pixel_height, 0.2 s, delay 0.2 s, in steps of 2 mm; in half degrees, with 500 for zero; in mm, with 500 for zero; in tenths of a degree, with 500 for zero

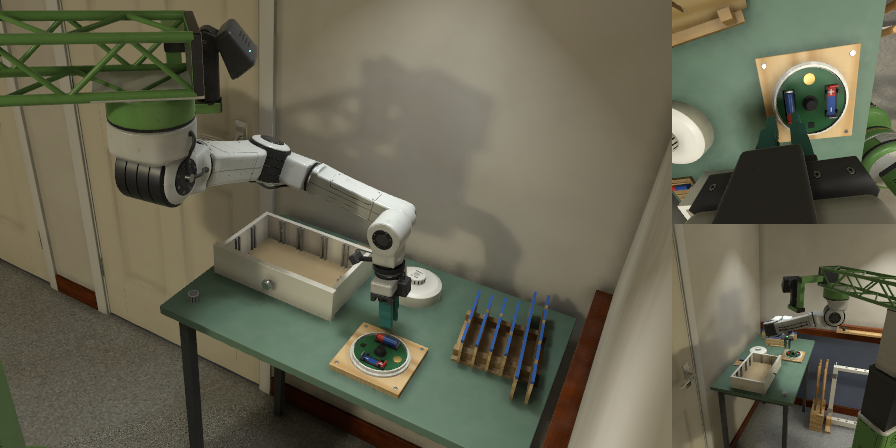R 178 918 1104, 10 99 -5, -44 0 -90, 20. Base. Camera 1826, 3 52 85, 100 -6 0

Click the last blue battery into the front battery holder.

R386282471500457500500 B500500500
